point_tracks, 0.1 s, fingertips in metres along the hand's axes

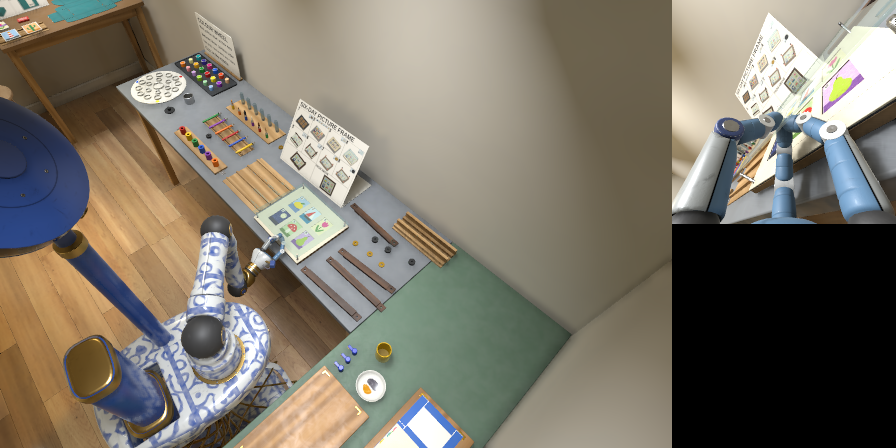R -221 53 1588, 59 -73 34, 14 51 85, 0, tips 0 -9 145, 4 4 143, -6 4 143. Base. Camera 2186, 0 -59 -81
0: (259.4, 259.6, 1.547)
1: (278.6, 235.2, 1.579)
2: (279.9, 237.7, 1.596)
3 thumb: (0.000, -0.009, 0.145)
4 index: (0.004, 0.004, 0.143)
5 middle: (-0.006, 0.004, 0.143)
base: (0.000, 0.000, 0.000)

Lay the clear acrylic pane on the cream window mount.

0: (259.0, 258.5, 1.542)
1: (278.0, 233.0, 1.568)
2: (280.5, 239.3, 1.608)
3 thumb: (0.000, 0.015, 0.128)
4 index: (-0.022, -0.013, 0.118)
5 middle: (0.021, -0.013, 0.118)
